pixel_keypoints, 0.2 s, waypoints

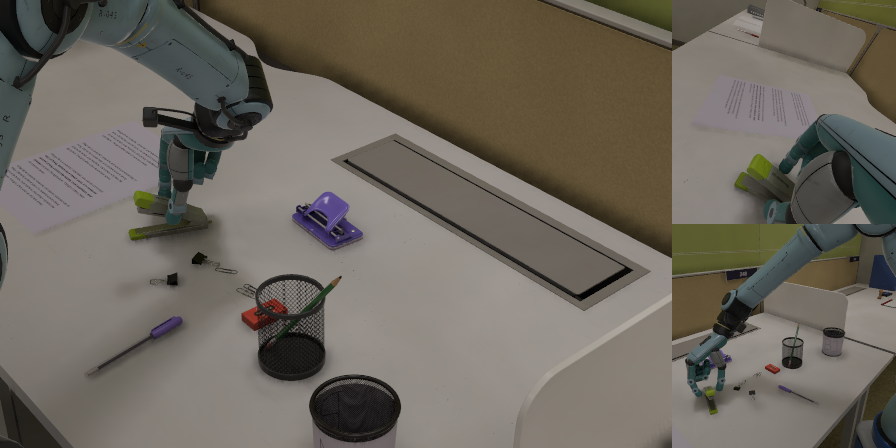R -234 -30 1552, -25 86 45, -31 -51 80, 21, tips 18 28 148, 18 83 149, 7 51 88, -12 48 78, -26 46 70. Camera 1609, 0 -84 -54

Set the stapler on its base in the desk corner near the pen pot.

R350353500337475503332458497t500506501i500490500m500500500r500501499l500500500
